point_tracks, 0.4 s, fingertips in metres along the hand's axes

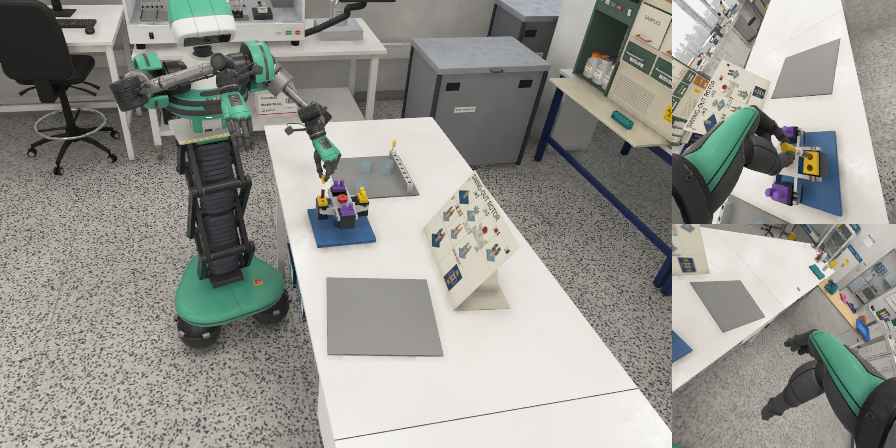R -278 -258 1601, -5 79 61, 46 56 -69, 96, tips 15 -12 123, 21 106 124, 4 106 125, -13 107 122, -28 104 102. L -42 -163 1844, -5 79 61, -66 -49 57, 3, tips 15 -33 124, 16 -58 126, 7 -45 63, -10 -43 56, -22 -42 51. Base. Camera 1245, 5 -79 -61
0: (240.1, 99.9, 1.528)
1: (236.1, 128.6, 1.641)
2: (249.2, 146.0, 1.561)
3 thumb: (0.015, -0.012, 0.123)
4 index: (0.021, 0.106, 0.124)
5 middle: (0.004, 0.106, 0.125)
6 ring: (-0.013, 0.107, 0.122)
7 little: (-0.028, 0.104, 0.102)
10: (324.3, 145.4, 1.771)
11: (320.8, 174.4, 1.851)
12: (325.1, 177.3, 1.837)
13 thumb: (0.015, -0.033, 0.124)
14 index: (0.016, -0.058, 0.126)
15 middle: (0.007, -0.045, 0.063)
16 ring: (-0.010, -0.043, 0.056)
17 little: (-0.022, -0.042, 0.051)
base: (0.000, 0.000, 0.000)

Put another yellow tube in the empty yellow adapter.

0: (240.1, 100.0, 1.528)
1: (236.1, 128.7, 1.641)
2: (249.2, 146.1, 1.561)
10: (323.7, 148.0, 1.776)
11: (321.0, 176.9, 1.856)
12: (324.7, 179.4, 1.844)
13 thumb: (0.017, -0.045, 0.120)
14 index: (0.018, -0.047, 0.122)
16 ring: (-0.010, -0.044, 0.056)
